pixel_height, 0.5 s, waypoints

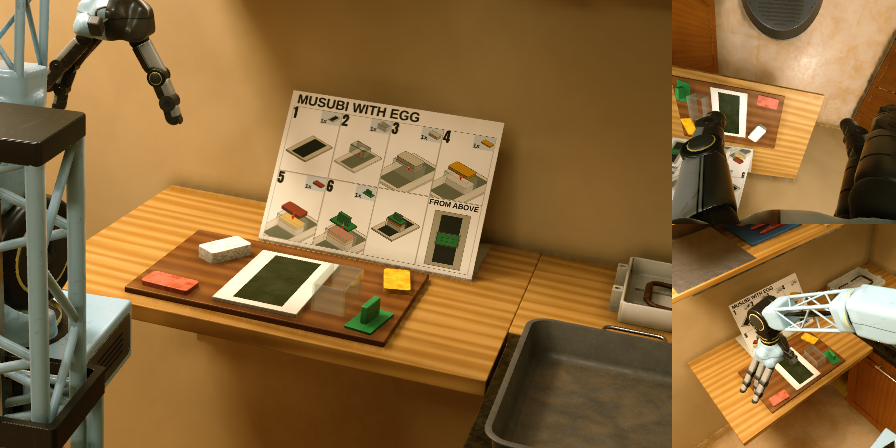R -304 465 1666, 0 100 0, -98 0 18, 152, tips 0 -93 176, 30 122 160, 0 90 178, -30 122 160. Base. Camera 812, 3 36 93, 100 -7 0

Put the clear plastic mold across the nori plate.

R161125314500504501477t500516499i500503497m500483499r500503497 B500500500
